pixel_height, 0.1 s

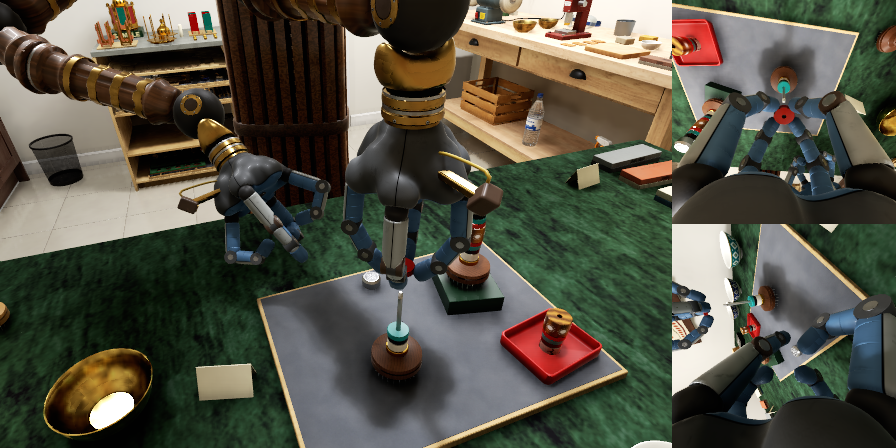R -71 404 537, 57 62 -54, 13 58 80, 15, tips 0 0 178, 35 0 132, 0 34 132, -34 0 132. L 70 326 404, 0 100 0, -31 0 -95, 26, tips 0 23 178, 23 0 178, 0 -23 178, -23 0 178. Base. Camera 527, -2 55 83, 100 3 0

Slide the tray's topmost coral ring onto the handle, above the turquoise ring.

R298251123500500500499i500500500m500500500r500500500 L402266197500500500485t500497498i495500497m500505498r506500497 B500500500
